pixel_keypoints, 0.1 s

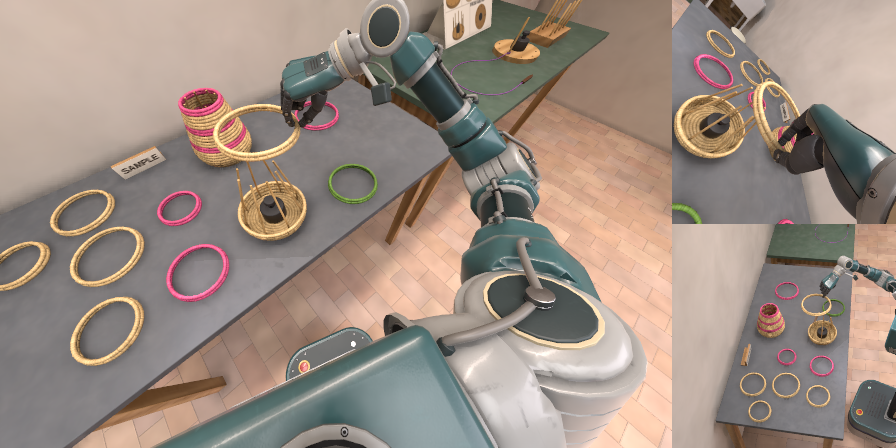R -82 -216 472, -32 29 90, -93 9 -36, 0, tips 15 36 124, 16 58 125, 6 45 66, -10 42 59, -22 40 54. Base. Camera 536, 0 -50 -86

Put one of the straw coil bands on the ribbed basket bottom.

R472293488463367486454368484t500504499i501495499r500500500l500500500 B500500500
